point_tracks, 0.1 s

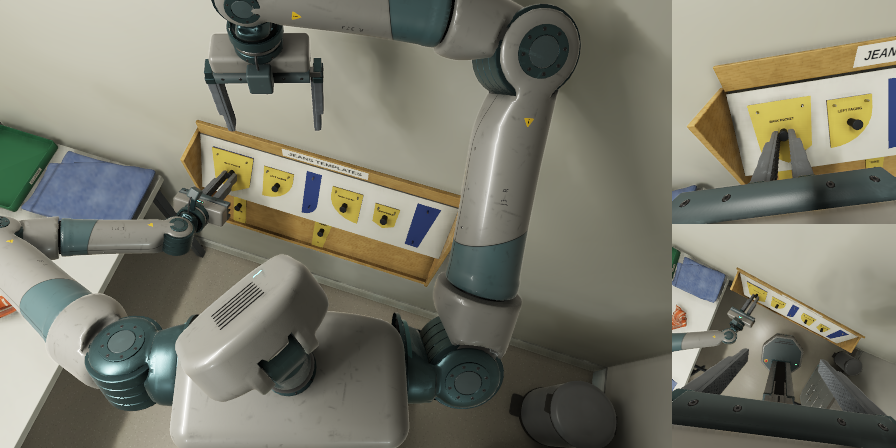R -100 -167 769, 0 39 92, 100 -1 0, 128. L -288 -124 1272, 28 -59 76, 95 30 -12, 17. Camera 2142, 0 -39 -92
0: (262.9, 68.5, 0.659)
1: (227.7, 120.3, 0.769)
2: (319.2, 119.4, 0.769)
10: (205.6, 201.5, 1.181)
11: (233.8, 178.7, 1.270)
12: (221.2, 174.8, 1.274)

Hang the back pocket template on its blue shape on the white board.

0: (263.1, 68.5, 0.659)
1: (227.9, 120.3, 0.769)
2: (319.4, 119.5, 0.769)
10: (206.6, 200.0, 1.185)
11: (231.9, 176.6, 1.275)
12: (225.1, 174.4, 1.277)
